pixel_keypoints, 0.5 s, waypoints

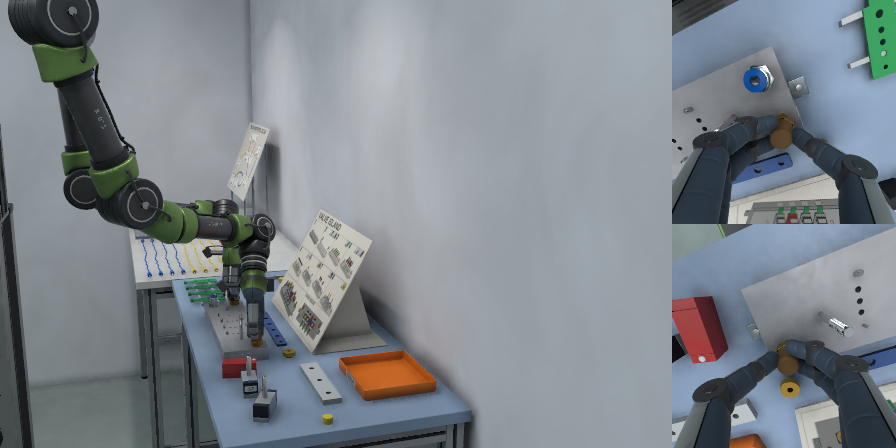R -188 253 1671, 0 98 20, -5 -20 98, 9, tips 0 -13 144, 12 10 145, -12 18 146. L -277 190 1973, -1 98 19, 17 -19 97, 12, tips 0 15 144, 12 -15 146, -12 -14 146. Base. Camera 1453, 0 -98 -21

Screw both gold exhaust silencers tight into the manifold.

R419586500419662503420658498t500525487i500484492m500470485 L398539499402602494396603505t500483492i500513495m500513494 B500500500
